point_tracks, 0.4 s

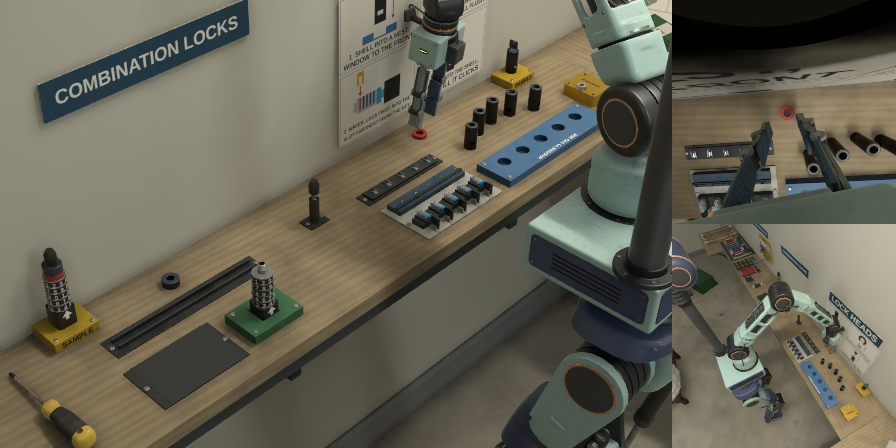R 167 -215 2093, -10 76 65, 57 -49 66, 44. Base. Camera 1154, 0 -80 -60
0: (433.1, 55.2, 2.015)
1: (414.5, 116.6, 2.072)
2: (432.0, 102.3, 2.114)
base: (0.000, 0.000, 0.000)

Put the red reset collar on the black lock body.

0: (432.3, 70.1, 2.044)
1: (413.9, 130.3, 2.100)
2: (431.2, 115.9, 2.142)
